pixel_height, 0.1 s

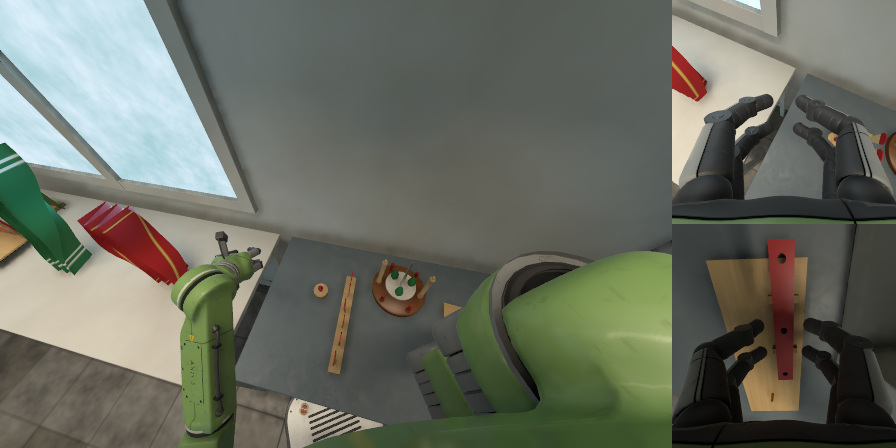R 614 814 158, 0 100 0, -30 0 -96, 43, tips 18 -29 147, 18 30 147, -18 30 147, -18 -30 147. L -257 543 321, -15 71 69, 98 0 22, 24, tips 19 20 147, 18 -20 147, -18 -20 146, -18 20 146. Base. Camera 873, 0 77 63, 100 0 0

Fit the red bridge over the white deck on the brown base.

R520344040500500500487t500509498i500486497m500486497r500514497 L243257330500500500501i500500500m500500500r500500500 B500500500
